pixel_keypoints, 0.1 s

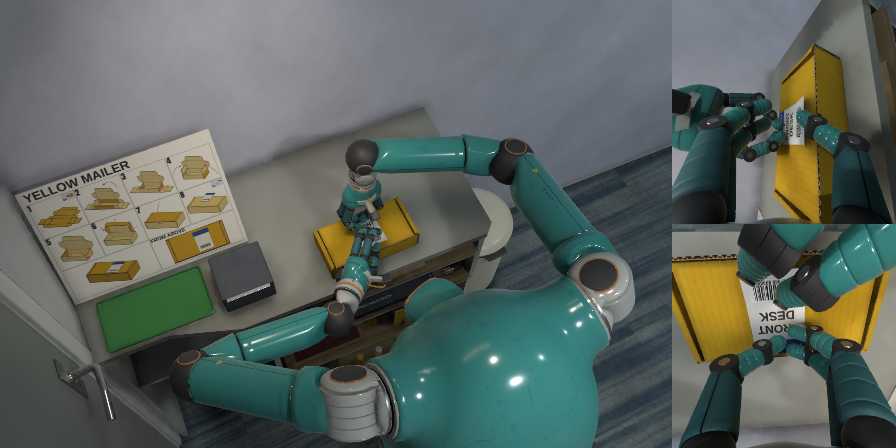R 57 -9 1609, 1 54 84, -91 35 -21, 0, tips 0 -7 141, 12 12 145, -12 10 143. L 86 38 1558, 36 -65 67, 21 75 62, 26, tips 0 22 146, 12 -21 146, -12 -21 147. Base. Camera 2332, -4 -47 -88

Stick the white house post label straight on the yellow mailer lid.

R526451508531491508519499507t500492504i500502501m500504503 L519579501539534501535511501t500500500i500500500m500500500
